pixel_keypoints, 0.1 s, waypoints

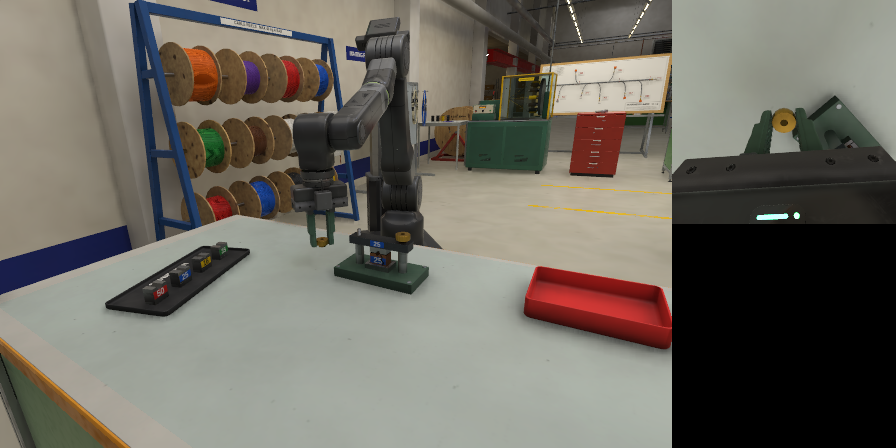R -30 34 803, 5 95 31, 96 -13 25, 27. Base. Camera 1257, -5 -95 -30

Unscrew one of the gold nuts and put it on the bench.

R482463513480542524489543502 B500500500
